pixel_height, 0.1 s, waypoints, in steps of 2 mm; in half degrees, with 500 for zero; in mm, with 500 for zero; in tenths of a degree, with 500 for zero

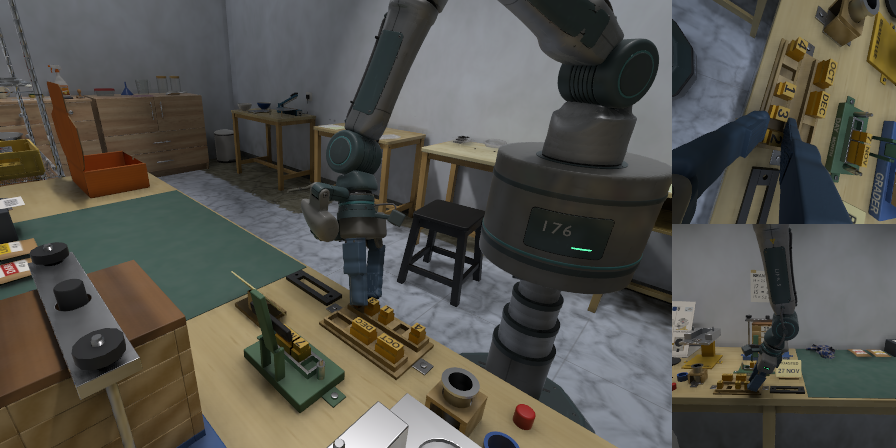R 52 360 510, 6 87 -49, -67 -33 -66, 20. Base. Camera 1157, 1 40 92, 100 -3 0

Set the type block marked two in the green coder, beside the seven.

R360297398501500500480 B501501500
